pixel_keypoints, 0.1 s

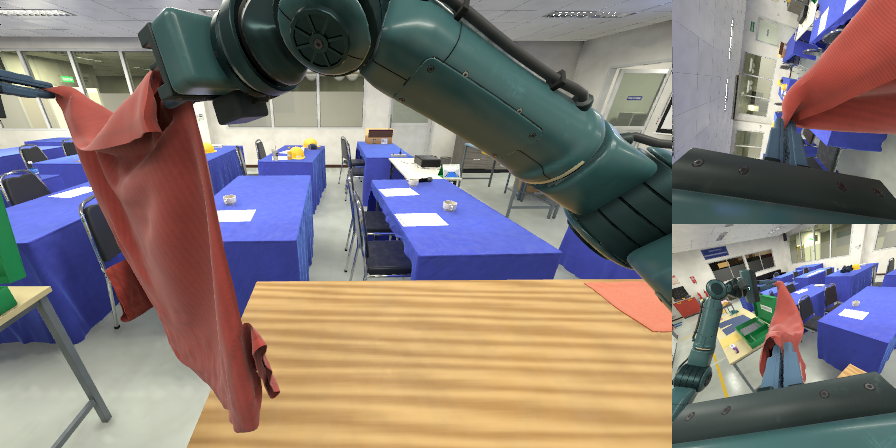R -168 -137 288, -81 -1 59, 56 -35 75, 3. L -513 -234 470, 14 -25 96, -2 97 26, 4. Base. Head 0 24. Camera 1455, 0 -91 -41

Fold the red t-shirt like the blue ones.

R414248500335306504351306492 L120267500210307499206289502 B500500500
